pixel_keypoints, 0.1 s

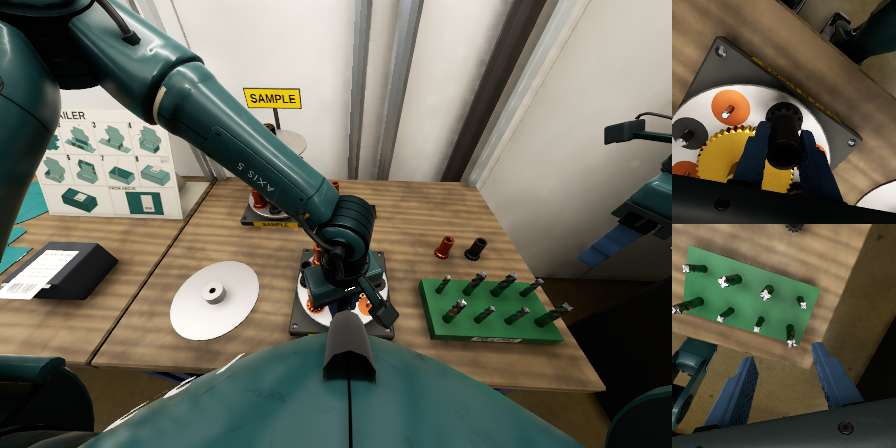R 380 35 319, 0 69 72, 88 -34 32, 50. L 12 150 412, 0 70 72, -94 25 -24, 26. Base. Camera 487, 0 -69 -72

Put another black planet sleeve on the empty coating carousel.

R858429499 L507569508501624514511619499
